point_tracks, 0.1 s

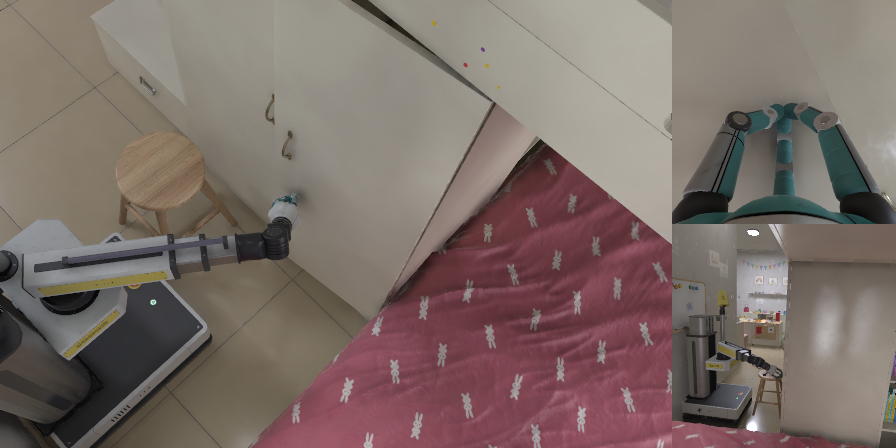R -137 -72 1915, 10 -50 86, -34 -83 -45, 0, tips 0 -8 147, 7 3 147, -6 4 147. Camera 2356, 9 -40 -91
0: (282.7, 218.9, 1.812)
1: (290.6, 201.8, 1.920)
2: (288.2, 196.2, 1.911)
3: (0.000, -0.008, 0.147)
4: (0.007, 0.003, 0.147)
5: (-0.006, 0.004, 0.147)

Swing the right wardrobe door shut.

0: (286.0, 214.5, 1.818)
1: (294.1, 197.9, 1.926)
2: (291.6, 192.2, 1.917)
3: (0.000, -0.005, 0.145)
4: (0.002, 0.001, 0.144)
5: (-0.001, 0.002, 0.144)
